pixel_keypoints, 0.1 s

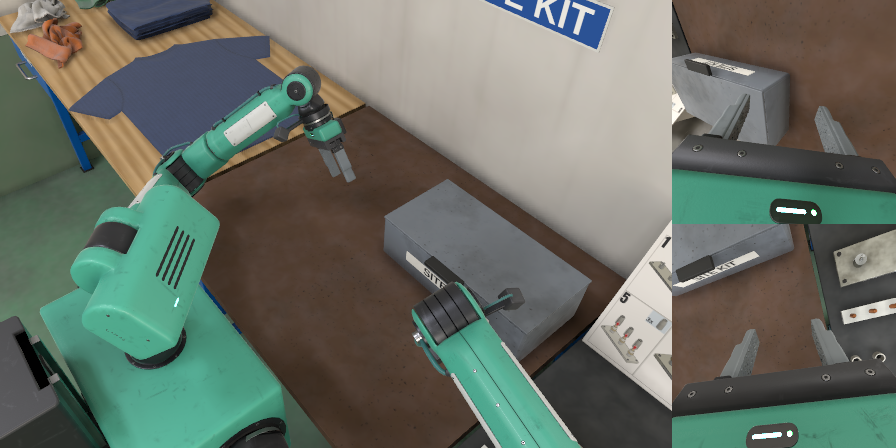R 199 197 900, 27 38 89, 54 70 -46, 62. L 12 -113 1248, 41 84 36, -37 -21 91, 77. Base. Camera 1012, -2 -70 -71

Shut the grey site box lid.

R616659500 L482350499497419500513427500 B500500500
